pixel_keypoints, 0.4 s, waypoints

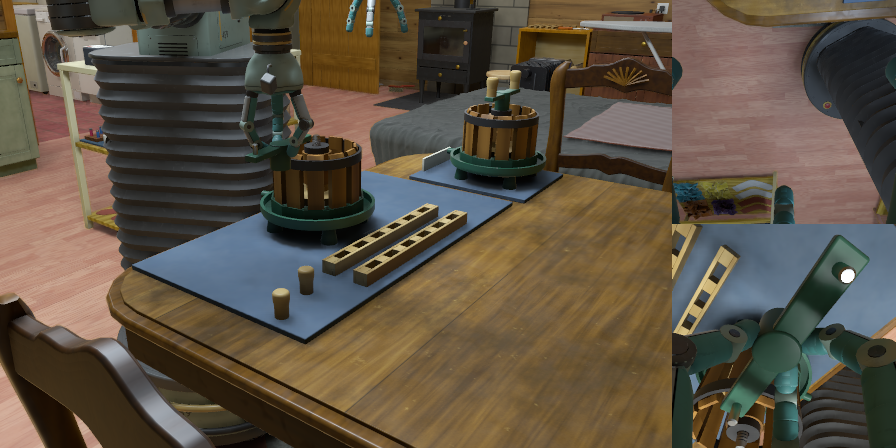R -94 -125 1027, 1 93 37, -87 -17 46, 25, tips 0 -27 146, 14 11 144, -13 9 144. L 98 -497 1621, 1 93 37, -20 36 -91, 142, tips 0 82 147, 71 -41 147, -71 -41 147. Base. Camera 1186, -1 -93 -37

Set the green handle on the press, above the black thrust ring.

R458220571467329572454326565t500532482i472477477m526478478 L538138500 B500500500
